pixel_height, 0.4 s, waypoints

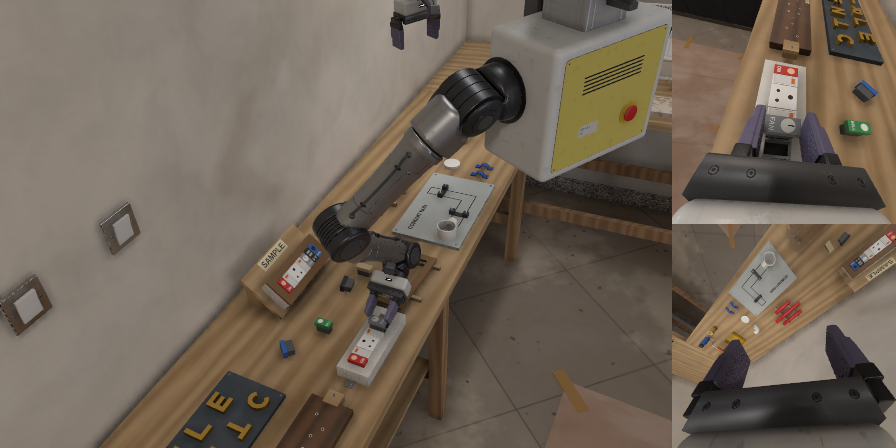R 148 578 1504, 0 100 0, -87 0 -50, 94. L 6 1123 1088, -43 47 -77, -88 0 48, 44. Base. Camera 1208, -6 60 79, 100 9 0

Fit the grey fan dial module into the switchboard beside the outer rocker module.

R415037630 L378316074500500500489 B500500500
